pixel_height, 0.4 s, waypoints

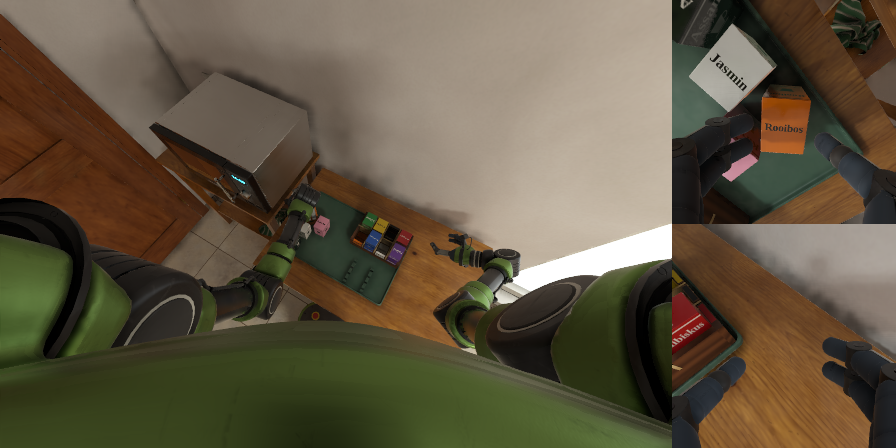R 436 913 325, -24 69 68, 94 0 34, 66, tips 0 -42 145, 12 41 146, -12 41 146. L -116 906 469, 0 100 0, -25 0 97, 53, tips 0 35 145, 12 -34 147, -12 -34 146. Base. Head 5 66. Camera 1017, 0 91 41, 100 0 0

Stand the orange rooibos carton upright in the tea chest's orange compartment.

R442241104500500500501t500500500i500500500m500500500 L309212086500498500501i500500500m500500500
